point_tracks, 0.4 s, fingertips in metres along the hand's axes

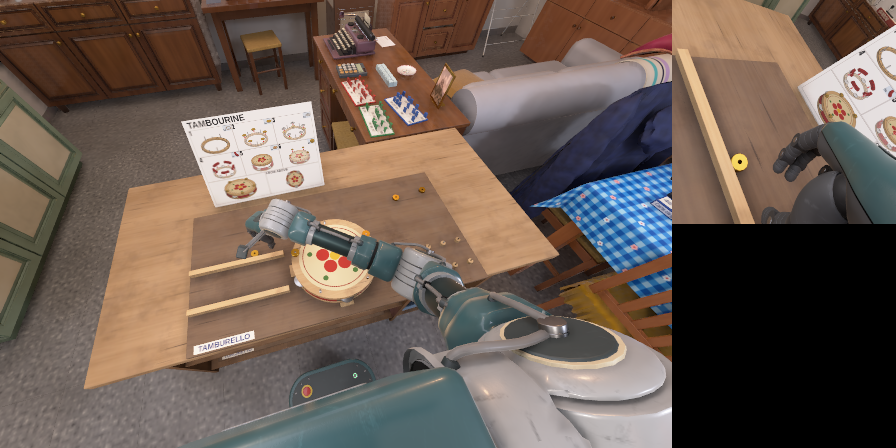R -211 50 748, 2 54 84, -78 -52 35, 33, tips 15 22 124, 24 71 125, 6 71 125, -10 40 66, -22 39 60. Base. Camera 759, 0 -54 -84
0: (252.3, 217.3, 0.647)
1: (270.4, 244.6, 0.739)
2: (258.3, 234.8, 0.758)
3 thumb: (0.015, 0.022, 0.124)
4 index: (0.024, 0.071, 0.125)
5 middle: (0.006, 0.071, 0.125)
6 ring: (-0.010, 0.040, 0.066)
7 little: (-0.022, 0.039, 0.060)
base: (0.000, 0.000, 0.000)

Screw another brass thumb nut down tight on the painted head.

0: (236.7, 224.2, 0.668)
1: (258.5, 244.9, 0.769)
2: (241.2, 245.2, 0.769)
4 index: (0.024, 0.070, 0.125)
5 middle: (0.007, 0.071, 0.125)
7 little: (-0.021, 0.040, 0.060)
